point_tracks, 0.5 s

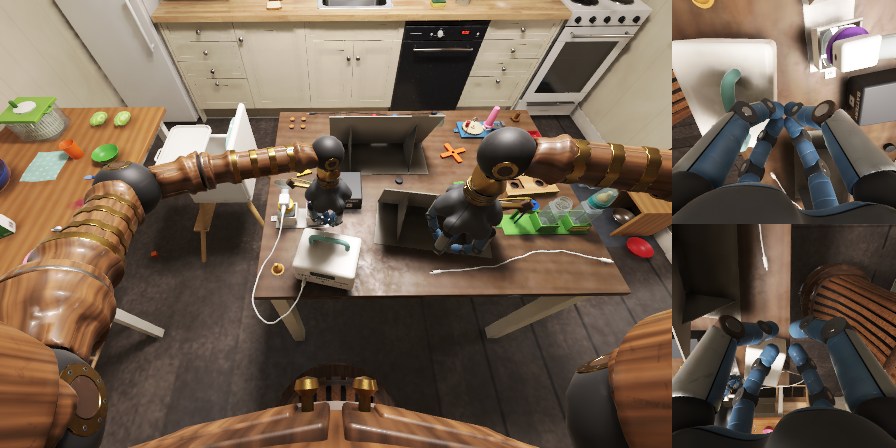R 268 41 697, 0 54 84, -71 59 -38, 26, tips 0 -23 179, 23 0 179, 0 23 179, -23 0 178. L -23 -19 932, -1 53 85, -55 -71 44, 6, tips 0 13 180, 13 0 179, 0 -13 180, -13 0 179. Base. Head 0 57. Camera 938, 0 -54 -84
0: (465.5, 211.5, 0.596)
1: (452.0, 234.1, 0.706)
2: (441.1, 246.1, 0.688)
3: (0.000, -0.023, 0.179)
4: (0.023, 0.000, 0.179)
5: (0.000, 0.023, 0.179)
6: (-0.023, 0.000, 0.178)
10: (327.4, 194.1, 0.830)
11: (325.7, 214.3, 0.938)
12: (330.1, 220.1, 0.926)
13: (0.000, 0.013, 0.180)
14: (0.013, 0.000, 0.179)
15: (0.000, -0.013, 0.180)
16: (-0.013, 0.000, 0.179)
base: (0.000, 0.000, 0.000)
head: (0.001, 0.999)

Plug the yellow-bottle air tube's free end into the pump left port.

0: (465.2, 211.6, 0.595)
1: (451.6, 234.3, 0.705)
2: (440.8, 246.1, 0.688)
10: (332.1, 200.7, 0.871)
11: (330.6, 219.4, 0.978)
12: (334.3, 224.4, 0.968)
13: (0.000, 0.012, 0.179)
14: (0.012, 0.000, 0.179)
15: (0.000, -0.011, 0.179)
16: (-0.011, 0.000, 0.179)
head: (-0.002, 0.999)
